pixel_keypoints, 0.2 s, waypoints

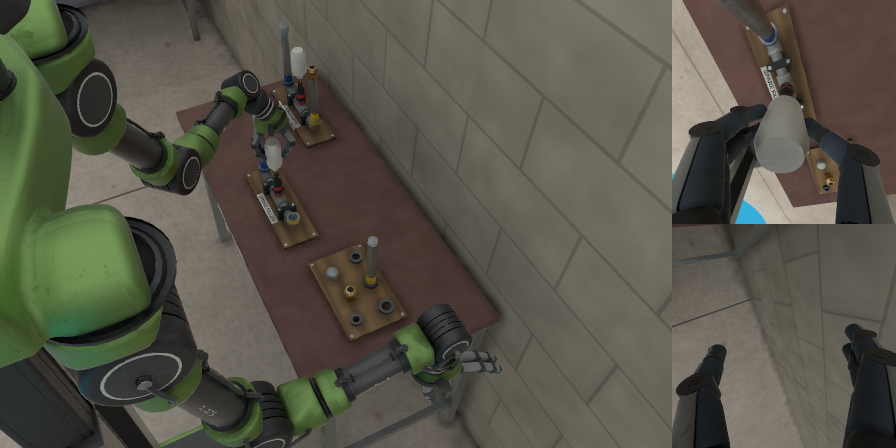R 250 313 1187, 55 41 73, 79 -54 -29, 126, tips 0 -75 146, 12 74 147, -12 74 147. L -174 -198 1664, -3 63 78, 100 0 4, 37, tips 0 28 145, 12 -26 147, -12 -25 146. Base. Camera 2129, -1 -63 -78

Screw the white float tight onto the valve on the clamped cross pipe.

R598711500593756500655705500i500500500m500500500 L434344499443397495431388505t500489497i500509498m500507498 B500500500
